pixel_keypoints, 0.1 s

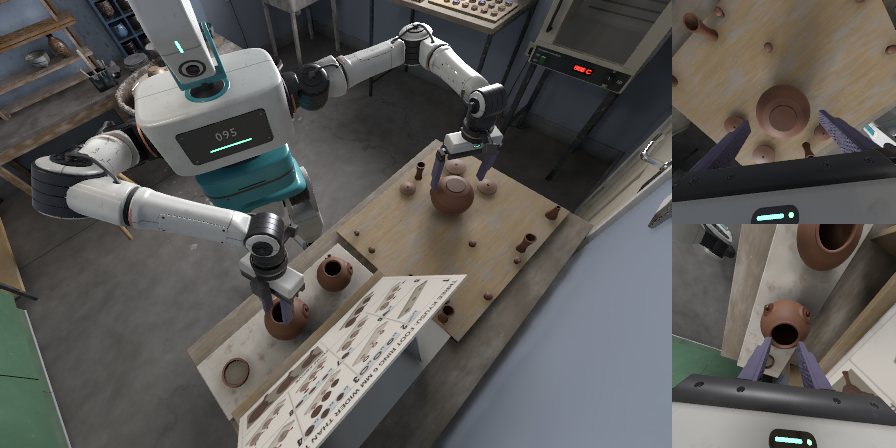R -135 204 701, -5 72 70, 85 40 -35, 47. L 351 -127 875, 8 54 84, -98 20 -3, 128. Base. Camera 836, -9 -54 -84

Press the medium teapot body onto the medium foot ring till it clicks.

R436584500431620498452639502 L631387500 B500500500
